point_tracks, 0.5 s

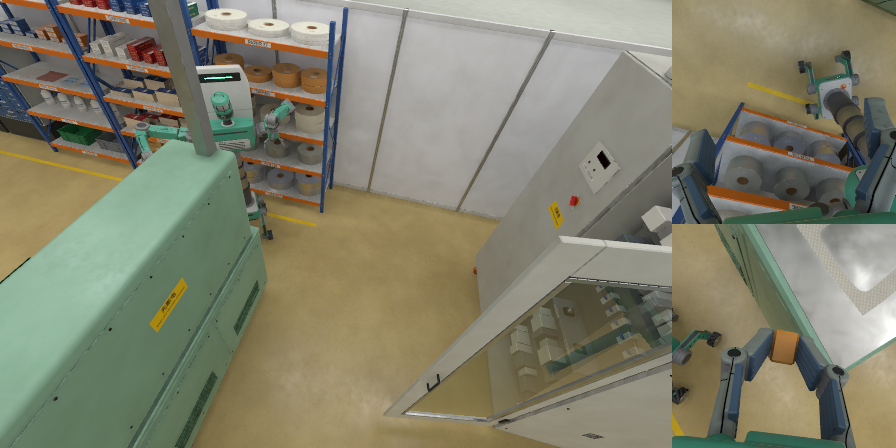R -1315 -298 2243, 26 90 36, -80 40 -44, 21. L -456 -570 2189, -7 67 74, -95 18 -26, 116. Base. Camera 1713, 8 -67 -74
0: (154.0, 168.5, 2.200)
1: (164.4, 182.8, 2.252)
2: (158.6, 184.7, 2.234)
10: (271.9, 131.3, 2.100)
11: (264.0, 147.0, 2.172)
12: (282.5, 144.9, 2.207)
base: (0.000, 0.000, 0.000)

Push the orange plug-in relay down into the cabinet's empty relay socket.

0: (154.7, 168.2, 2.199)
1: (163.6, 183.0, 2.246)
2: (160.7, 183.9, 2.237)
10: (273.0, 131.6, 2.103)
11: (265.0, 147.2, 2.174)
12: (283.4, 145.2, 2.209)
base: (0.026, 0.047, -0.005)
